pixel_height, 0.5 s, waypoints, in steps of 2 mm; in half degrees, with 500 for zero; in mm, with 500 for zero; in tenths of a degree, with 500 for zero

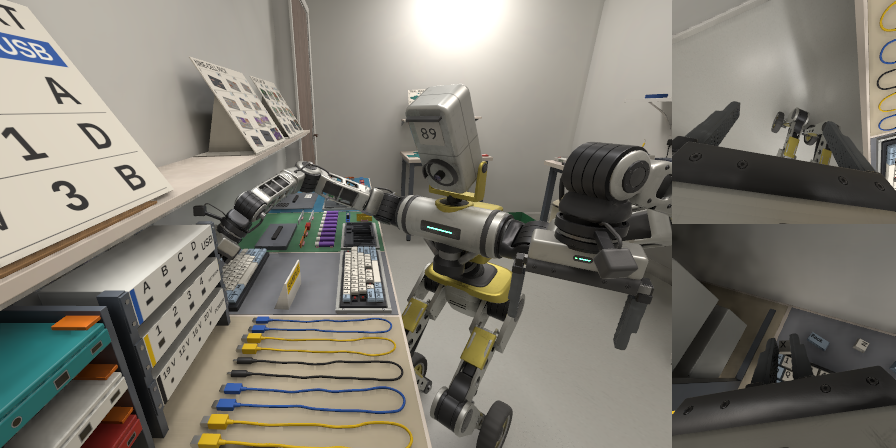R -346 358 646, -63 69 -36, -50 0 87, 17. L 304 286 355, 0 100 1, -82 0 57, 110. Base. Camera 1239, -1 35 94, 100 4 0

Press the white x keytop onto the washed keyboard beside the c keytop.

R272259455500529499498 L563320477 B500500500
